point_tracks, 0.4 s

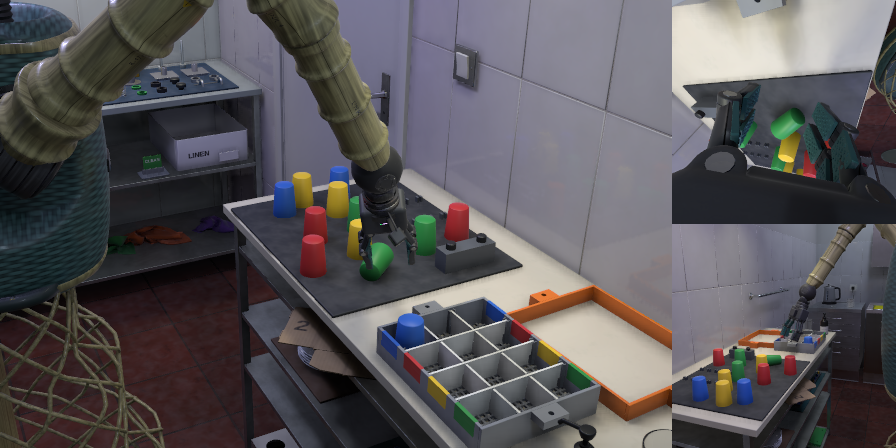R 101 53 1532, 14 64 76, -99 11 9, 67. Base. Camera 841, 1 -90 -44
0: (382.1, 209.7, 1.441)
1: (411.0, 248.5, 1.528)
2: (365.5, 253.6, 1.536)
base: (0.000, 0.000, 0.000)

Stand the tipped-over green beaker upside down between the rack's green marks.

0: (369.6, 203.7, 1.492)
1: (401.2, 234.4, 1.585)
2: (358.0, 232.8, 1.606)
